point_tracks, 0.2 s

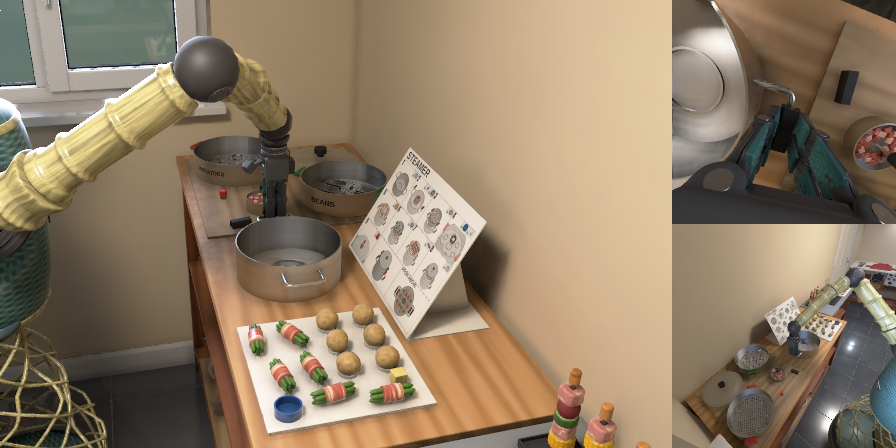R -157 -43 1898, -4 89 46, -28 -45 85, 21. Base. Camera 927, 3 -89 -45
0: (273.4, 162.5, 1.843)
1: (275.2, 209.6, 1.880)
2: (271.8, 202.6, 1.915)
base: (0.000, 0.000, 0.000)

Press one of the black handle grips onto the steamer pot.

0: (273.5, 166.0, 1.846)
1: (274.9, 211.8, 1.890)
2: (272.5, 206.9, 1.914)
